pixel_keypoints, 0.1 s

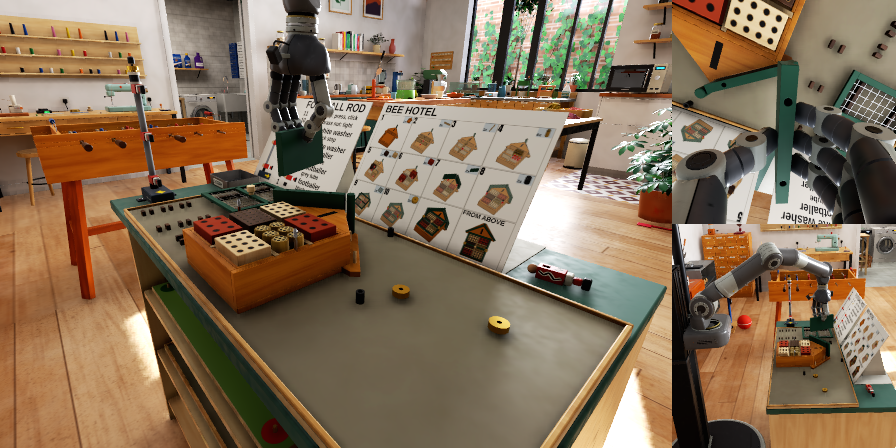R -72 -194 741, -5 91 40, -87 -24 43, 9, tips 0 -17 175, 30 16 178, 0 16 178, -30 16 178. Camera 309, 0 -93 -36

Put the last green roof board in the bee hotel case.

R478262445480362451471361442t500510496i500494498m500494498r500494498
